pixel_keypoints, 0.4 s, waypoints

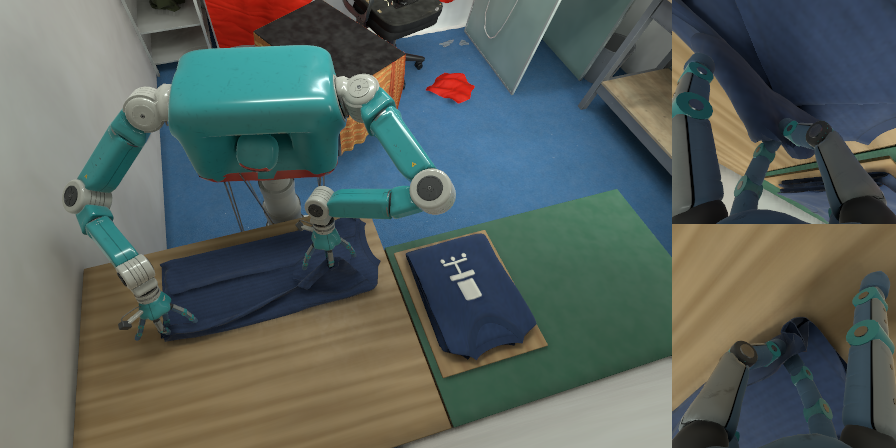R -476 296 1070, 13 82 55, -28 -50 82, 0, tips 0 -7 123, 81 0 120, 0 7 123, -76 0 121. L -20 109 1126, 9 77 63, -26 -59 76, 0, tips 0 3 122, 75 0 122, 0 -9 123, -75 0 122. Base. Camera 1132, 0 -50 -86

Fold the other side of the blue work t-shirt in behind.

R316606515332655512333652506t500532472i504500497m500461457 L485497538489542531490547530t500471472i500500500m500541458r500500500 B500500500
